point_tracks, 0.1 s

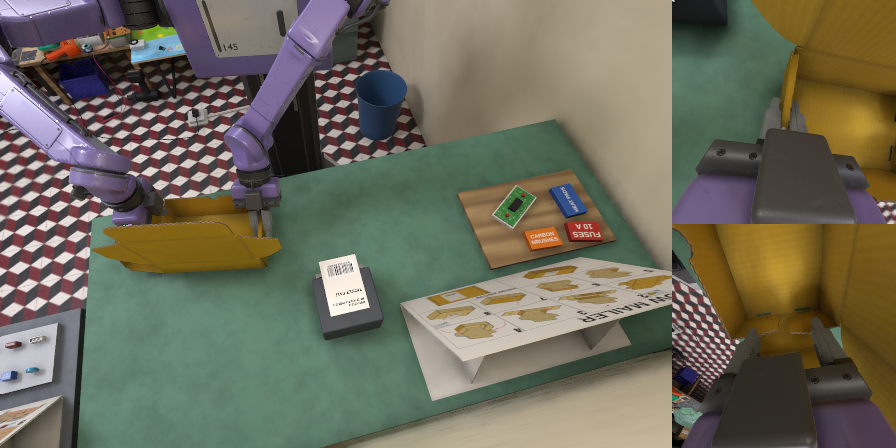R -379 9 786, 2 47 88, 10 88 -47, 73. L -161 21 820, 5 89 46, -100 5 -1, 14. Camera 779, -2 -46 -89
0: (127.6, 197.6, 0.680)
1: (159.5, 208.5, 0.808)
2: (154.1, 247.4, 0.764)
10: (254.4, 181.5, 0.765)
11: (254.7, 232.7, 0.820)
12: (269.9, 231.9, 0.820)

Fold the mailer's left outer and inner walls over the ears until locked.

0: (129.4, 200.7, 0.686)
1: (160.7, 210.5, 0.814)
2: (155.6, 249.5, 0.771)
10: (257.1, 186.5, 0.778)
11: (258.2, 236.3, 0.834)
12: (271.7, 235.6, 0.834)
